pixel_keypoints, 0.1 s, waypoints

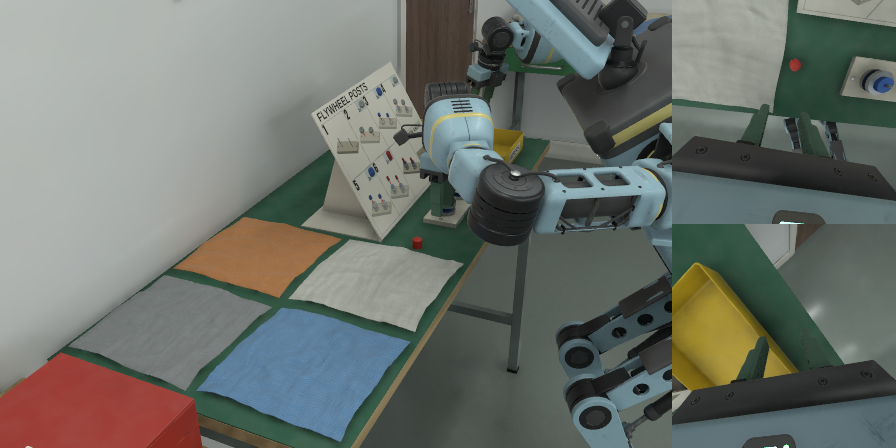R 394 -329 1963, -11 77 62, 79 -32 53, 45. L 207 -37 1380, 4 88 47, 54 -41 73, 41. Base. Camera 721, -4 -89 -46

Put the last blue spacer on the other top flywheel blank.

R651262500633325500649317500 L607383501612460501598478501 B496468542
